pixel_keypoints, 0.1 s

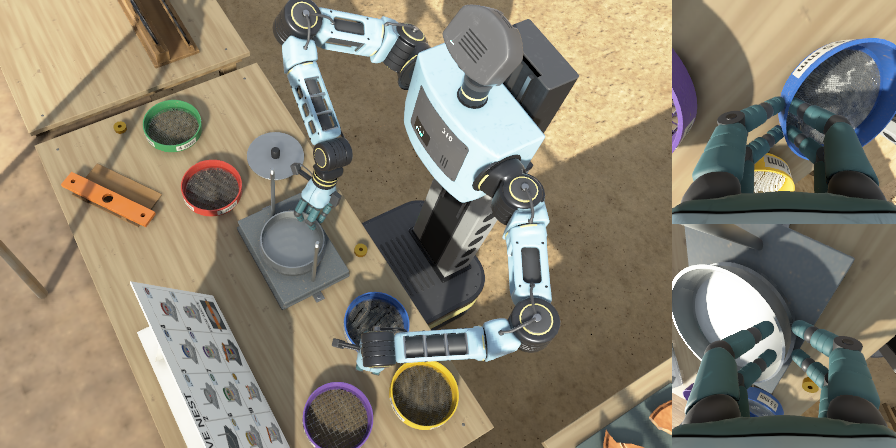R -61 -15 1566, -24 63 74, 57 -52 64, 18, tips 18 -18 130, 19 16 130, -19 16 131, -19 -17 131. L 79 300 1465, -2 24 97, 23 -94 24, 0, tips 18 8 130, 19 -6 130, -19 -6 130, -19 8 131. Base. Camera 1458, 8 -46 -88

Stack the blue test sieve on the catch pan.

R486439500469496498480482501t500500501i500502500m500502500r500499500 L537688499534684499532697499t500478487i500533475m500533475r500465473 B500500500
